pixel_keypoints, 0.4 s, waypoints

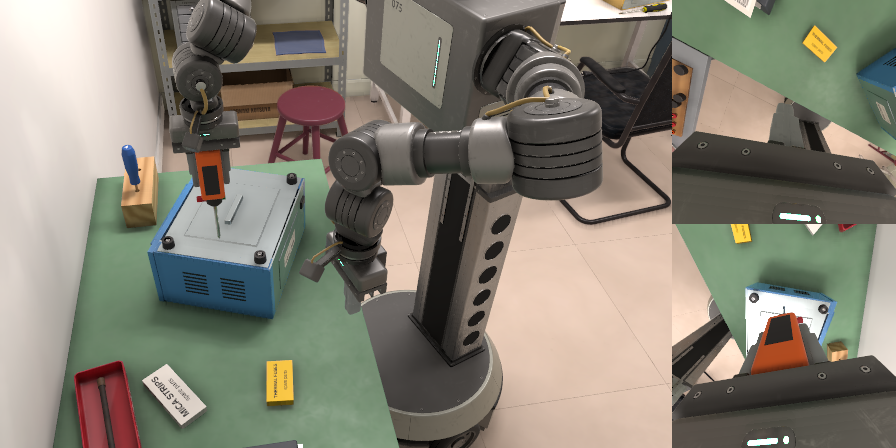R -223 -84 1131, -2 75 67, -98 11 -16, 42. L 27 129 1009, -2 74 67, -45 -61 66, 0. Base. Camera 1040, 2 -74 -67

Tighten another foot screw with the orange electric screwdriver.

R411356494430439493401443495 L519538500513612500519625500 B500500500
